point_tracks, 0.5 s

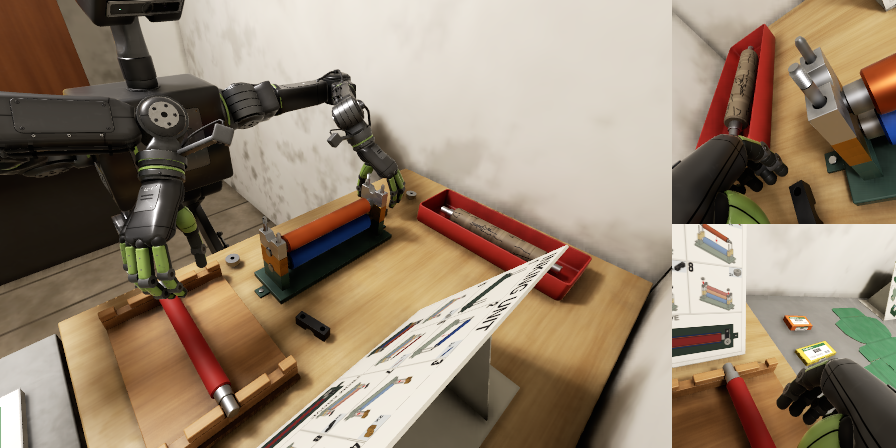R -217 73 482, 20 85 49, -16 52 -84, 51, tips 15 15 125, 21 80 125, 4 82 125, -13 81 122, -27 82 109. L 107 -70 860, -4 80 60, -88 -31 36, 75, tips 15 -2 125, 21 -91 125, 4 -91 126, -13 -92 122, -27 -90 109. Base. Camera 1321, 3 -80 -60
0: (148.7, 200.8, 0.423)
1: (200.2, 257.7, 0.512)
2: (174.4, 289.1, 0.452)
3: (0.015, 0.015, 0.125)
4: (0.021, 0.080, 0.125)
5: (0.004, 0.082, 0.125)
6: (-0.013, 0.081, 0.122)
7: (-0.027, 0.082, 0.109)
10: (381.1, 154.2, 0.788)
11: (359.3, 191.4, 0.877)
12: (392.6, 201.6, 0.843)
13: (0.015, -0.002, 0.125)
14: (0.021, -0.091, 0.125)
15: (0.004, -0.091, 0.126)
16: (-0.013, -0.092, 0.122)
17: (-0.027, -0.090, 0.109)
base: (0.000, 0.000, 0.000)

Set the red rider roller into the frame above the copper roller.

0: (139.1, 231.6, 0.429)
1: (196.6, 290.4, 0.499)
2: (159.2, 319.1, 0.451)
3: (0.015, 0.017, 0.124)
4: (0.021, 0.077, 0.125)
5: (0.004, 0.079, 0.125)
6: (-0.013, 0.077, 0.122)
7: (-0.027, 0.079, 0.109)
10: (381.3, 154.3, 0.788)
11: (359.5, 191.4, 0.878)
12: (392.8, 201.6, 0.843)
13: (0.015, -0.001, 0.125)
15: (0.004, -0.092, 0.126)
17: (-0.027, -0.093, 0.108)
